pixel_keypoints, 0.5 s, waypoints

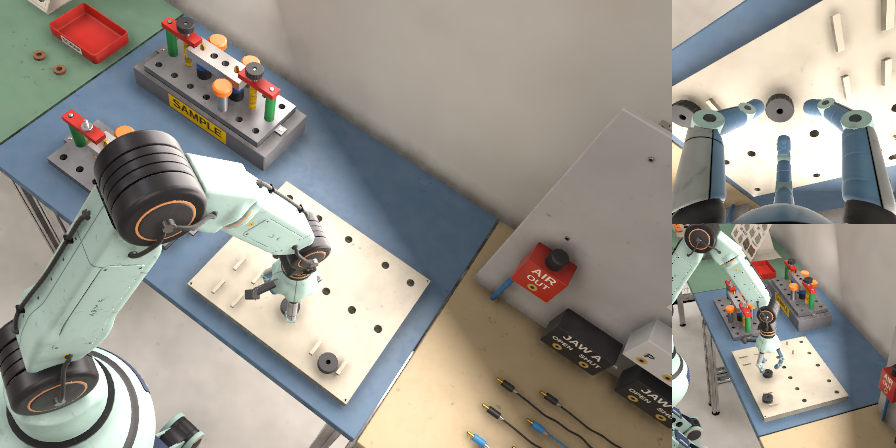R -94 149 1177, -16 49 86, -1 -87 49, 52, tips 0 -34 147, 29 17 146, -29 17 147. Base. Camera 1149, 16 -49 -86

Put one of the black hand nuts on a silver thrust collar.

R461577505456640504456587506t500500500i500500499m500500500 B500500500
